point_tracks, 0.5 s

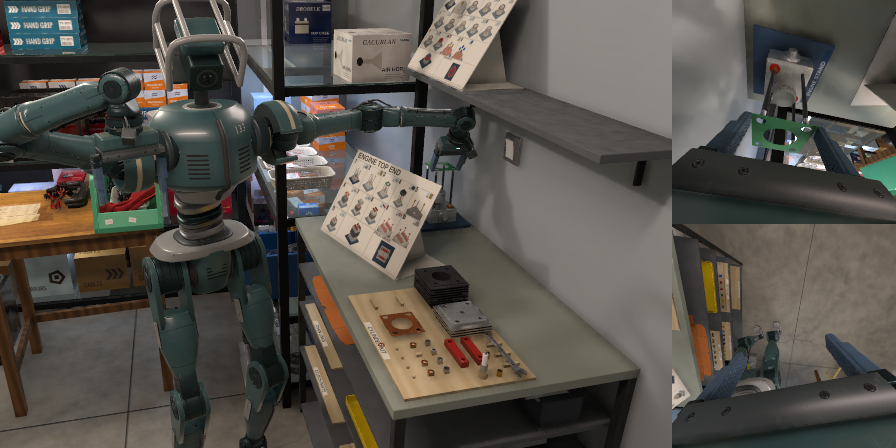R -406 -66 1214, -1 92 40, -82 22 -53, 110. L 372 -193 2048, -15 65 75, -96 6 -26, 88. Base. Camera 842, 1 -92 -40
0: (125.0, 131.3, 1.167)
1: (163.8, 183.9, 1.249)
2: (99.2, 196.2, 1.180)
10: (455.7, 139.1, 1.958)
11: (430.3, 166.4, 2.034)
12: (459.5, 165.1, 2.062)
base: (0.000, 0.000, 0.000)

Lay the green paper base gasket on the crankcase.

0: (124.9, 131.3, 1.167)
1: (163.8, 183.9, 1.249)
2: (99.1, 196.2, 1.180)
10: (455.3, 141.5, 1.962)
11: (430.3, 168.7, 2.038)
12: (458.8, 167.4, 2.065)
